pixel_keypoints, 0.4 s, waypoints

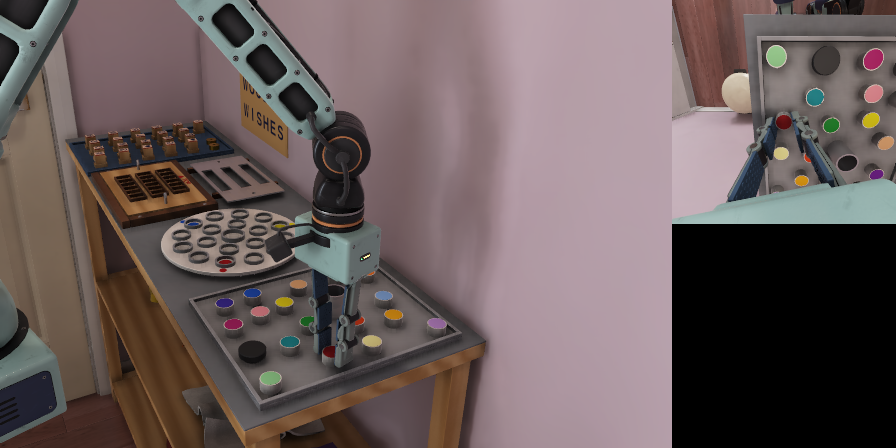R -4 160 883, -3 90 44, -71 -33 62, 27. Camera 568, 3 -90 -44

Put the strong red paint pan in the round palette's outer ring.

R499552496506678501486661493
